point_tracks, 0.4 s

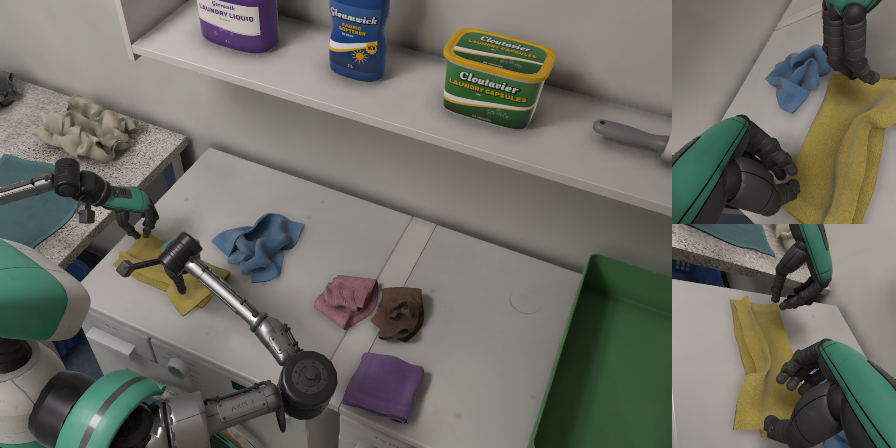R -329 117 1449, 0 68 73, -32 -70 64, 37, tips 15 20 124, 21 73 126, 4 73 125, -13 73 122, -28 76 110. L -435 19 1550, 3 68 73, -93 29 -22, 4, tips 16 -33 124, 21 -51 125, 4 -54 126, -12 -57 122, -27 -59 109. Base. Camera 2066, 0 -69 -72
0: (168.7, 240.7, 1.361)
1: (180.9, 288.7, 1.430)
2: (176.2, 268.4, 1.467)
3: (0.015, 0.020, 0.124)
4: (0.021, 0.073, 0.126)
5: (0.004, 0.073, 0.125)
6: (-0.013, 0.073, 0.122)
7: (-0.028, 0.076, 0.110)
10: (128.3, 193.3, 1.462)
11: (136.4, 232.8, 1.547)
12: (147.2, 229.7, 1.553)
13: (0.016, -0.033, 0.124)
14: (0.021, -0.051, 0.125)
15: (0.004, -0.054, 0.126)
16: (-0.012, -0.057, 0.122)
17: (-0.027, -0.059, 0.109)
base: (0.000, 0.000, 0.000)

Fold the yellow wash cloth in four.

0: (169.0, 255.3, 1.344)
1: (184.1, 300.9, 1.419)
2: (172.2, 282.1, 1.450)
3: (0.015, 0.020, 0.125)
5: (0.004, 0.072, 0.125)
10: (148.2, 203.0, 1.467)
11: (156.3, 241.6, 1.553)
12: (165.1, 239.2, 1.557)
13: (0.015, -0.041, 0.124)
15: (0.004, -0.051, 0.126)
16: (-0.012, -0.052, 0.122)
17: (-0.027, -0.054, 0.109)
